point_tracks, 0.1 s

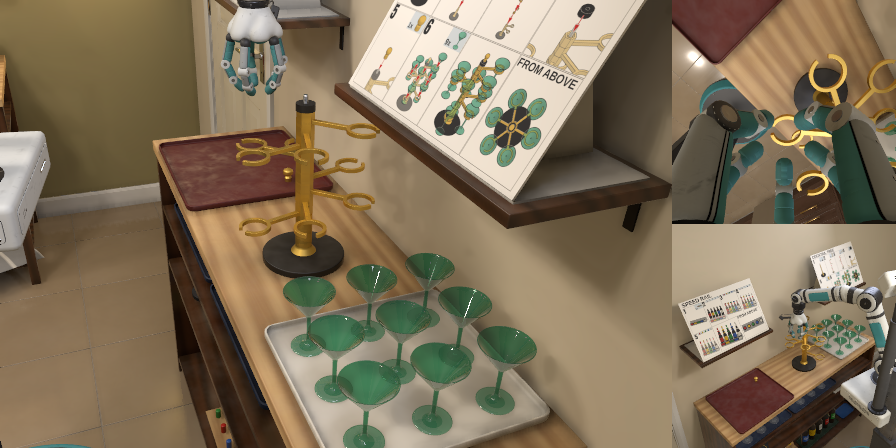R -154 -275 1282, -2 87 49, 33 47 -82, 42, tips 0 -29 147, 27 -9 146, 17 23 146, -17 24 146, -28 -9 146. Base. Camera 1587, 4 -87 -49
0: (253.5, 20.4, 1.223)
1: (252.7, 78.5, 1.307)
2: (260.0, 87.7, 1.256)
3: (0.000, -0.029, 0.147)
4: (0.027, -0.009, 0.146)
5: (0.017, 0.023, 0.146)
6: (-0.017, 0.024, 0.146)
7: (-0.028, -0.009, 0.146)
base: (0.000, 0.000, 0.000)

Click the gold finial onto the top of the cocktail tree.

0: (257.6, 22.2, 1.223)
1: (256.1, 80.1, 1.308)
2: (263.6, 89.5, 1.257)
4: (0.028, -0.009, 0.147)
5: (0.018, 0.023, 0.147)
6: (-0.017, 0.025, 0.146)
base: (0.002, -0.001, 0.000)
